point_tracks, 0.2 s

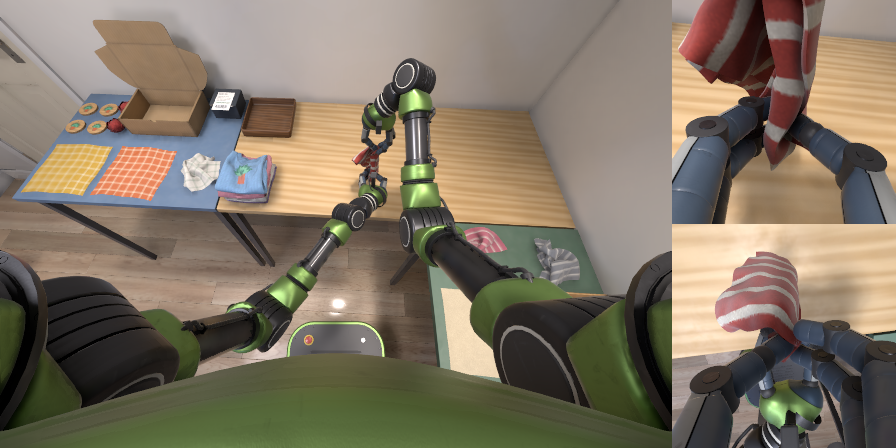R 123 -239 789, 7 42 91, 99 4 -9, 0, tips 0 -1 145, 12 15 143, -12 11 148. L 125 -172 875, 8 -70 71, 100 8 -4, 0, tips 0 7 145, 12 -5 147, -12 -6 147. Base. Head 0 63. Camera 829, 0 -45 -89
0: (377.9, 115.4, 0.681)
1: (371.3, 146.2, 0.790)
2: (377.8, 146.3, 0.789)
3: (0.000, -0.001, 0.145)
4: (0.012, 0.015, 0.143)
5: (-0.012, 0.011, 0.148)
10: (371.8, 195.0, 0.790)
11: (374.0, 173.4, 0.875)
12: (368.2, 173.0, 0.876)
13: (0.000, 0.007, 0.145)
14: (0.012, -0.005, 0.147)
15: (-0.012, -0.006, 0.147)
base: (0.000, 0.000, 0.000)
head: (0.001, 1.099)

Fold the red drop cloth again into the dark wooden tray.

0: (378.2, 115.3, 0.680)
1: (371.4, 146.1, 0.790)
2: (377.9, 146.3, 0.788)
3: (0.000, 0.026, 0.125)
4: (0.012, 0.006, 0.140)
5: (-0.012, -0.020, 0.133)
10: (371.1, 194.9, 0.790)
11: (373.4, 173.5, 0.875)
12: (367.6, 172.9, 0.875)
13: (0.000, -0.023, 0.126)
14: (0.012, 0.018, 0.133)
15: (-0.012, 0.018, 0.133)
